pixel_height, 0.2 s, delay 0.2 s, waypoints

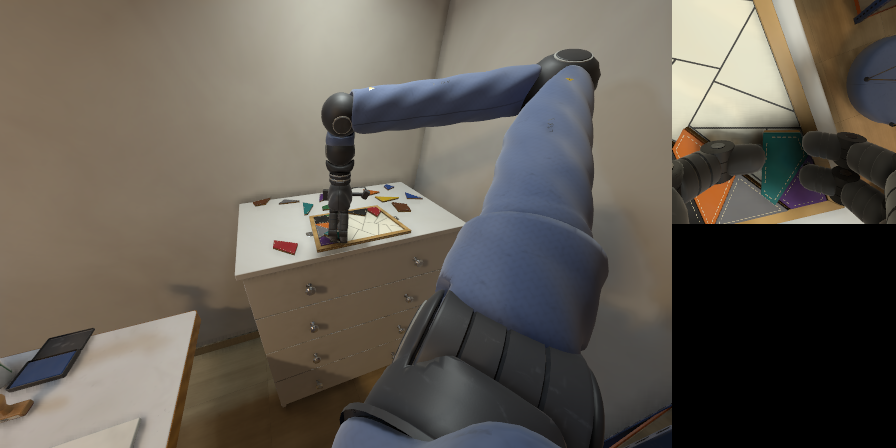R 12 409 592, 1 100 -2, -10 -2 -99, 29, tips 0 -27 159, 15 24 161, -15 24 161. Base. Head -51 32. Camera 433, 0 53 85, 100 0 0

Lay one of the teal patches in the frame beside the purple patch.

R339236018500501501485t500505498i500496499m500496498 B500500500
